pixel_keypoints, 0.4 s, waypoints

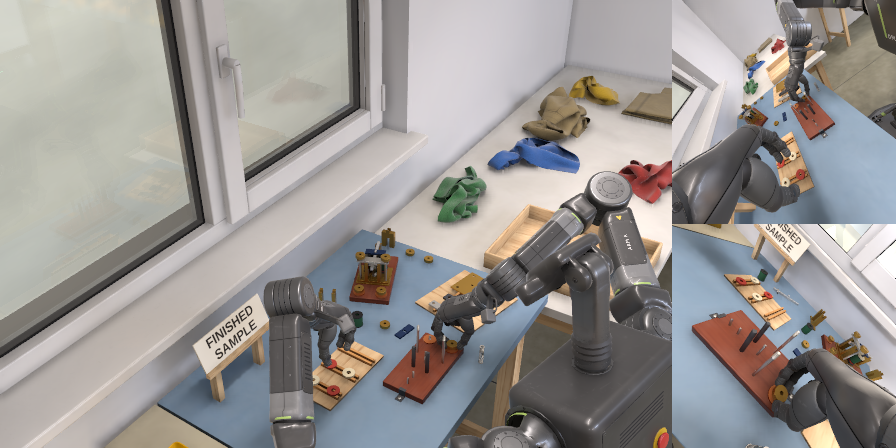R 262 267 1654, 3 84 54, -93 -18 33, 17, tips 15 31 124, 24 63 125, 6 63 124, -10 40 59, -21 40 54. L -1 245 1417, 4 84 54, -55 47 -69, 39, tips 15 -20 125, 24 -74 125, 7 -74 126, -10 -40 66, -22 -39 59. Base. Camera 1167, -4 -84 -54

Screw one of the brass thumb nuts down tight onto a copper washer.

R617612500616679498612670502t502510497i498496499m500496499r499501497l500501497 L496616500489704498507674501t500500500i500500500r500500499l500500500 B500500500
